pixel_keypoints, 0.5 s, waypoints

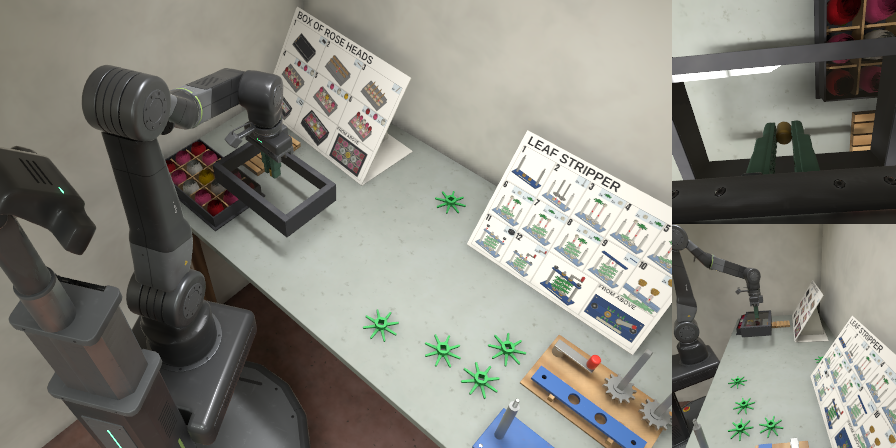R -147 -126 1420, 1 64 77, -71 -53 46, 15. Base. Camera 1151, 0 -64 -77

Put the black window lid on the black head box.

R354328542366389542361383537 B500500500
